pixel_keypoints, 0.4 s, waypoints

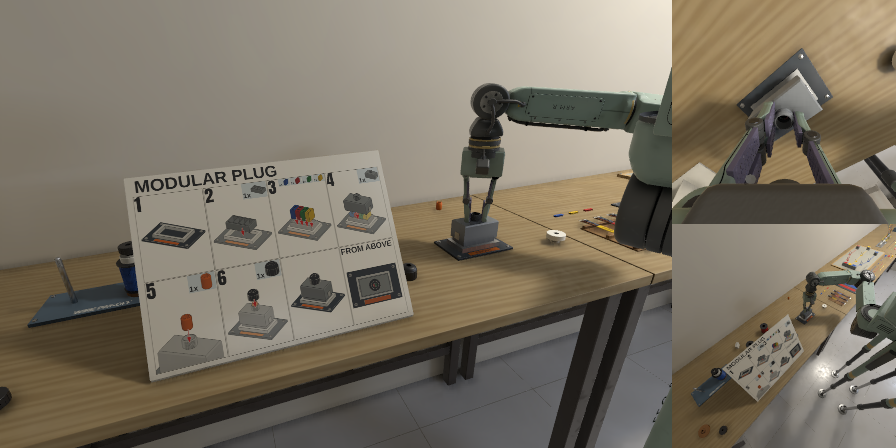R 325 -26 811, 5 92 39, 93 10 -35, 23. Base. Camera 390, -5 -92 -38

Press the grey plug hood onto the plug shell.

R643419510629493508645495510 B500500500
